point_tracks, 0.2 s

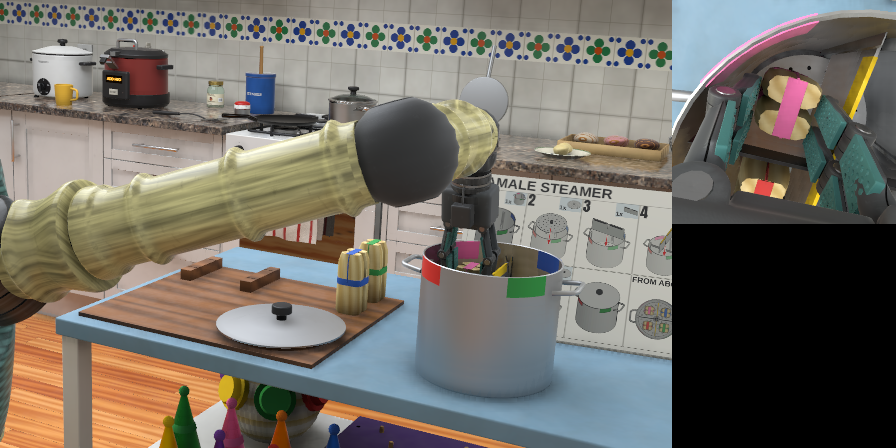R 216 76 1537, 3 93 37, 90 14 -41, 50. Camera 566, 5 -97 -23
0: (469.3, 201.0, 1.493)
1: (447.3, 266.6, 1.552)
2: (488.3, 273.3, 1.523)

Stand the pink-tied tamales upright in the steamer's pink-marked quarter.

0: (469.1, 202.3, 1.492)
1: (450.0, 268.2, 1.550)
2: (485.1, 274.0, 1.525)
